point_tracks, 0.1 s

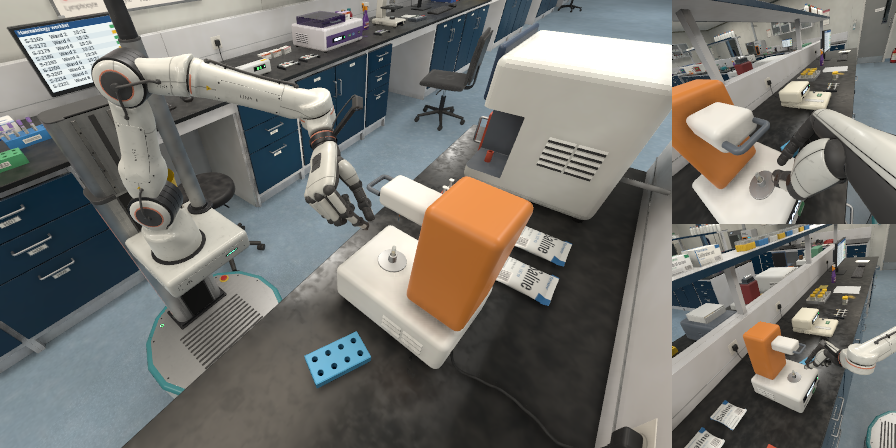R 65 -12 705, 64 73 24, -47 62 -63, 0, tips 21 50 176, 22 81 178, 9 62 105, -14 57 94, -30 55 85. Camera 703, -2 -73 -68
0: (329.8, 177.4, 0.676)
1: (365.4, 215.0, 0.712)
2: (361.8, 220.4, 0.699)
3: (0.021, 0.050, 0.176)
4: (0.022, 0.081, 0.178)
5: (0.009, 0.062, 0.105)
6: (-0.014, 0.057, 0.094)
7: (-0.030, 0.055, 0.085)

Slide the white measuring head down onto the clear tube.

0: (316.6, 157.2, 0.657)
1: (353.6, 197.1, 0.693)
2: (349.7, 202.2, 0.680)
3: (0.021, 0.054, 0.176)
4: (0.023, 0.075, 0.178)
5: (0.009, 0.062, 0.104)
6: (-0.014, 0.058, 0.093)
7: (-0.030, 0.056, 0.084)
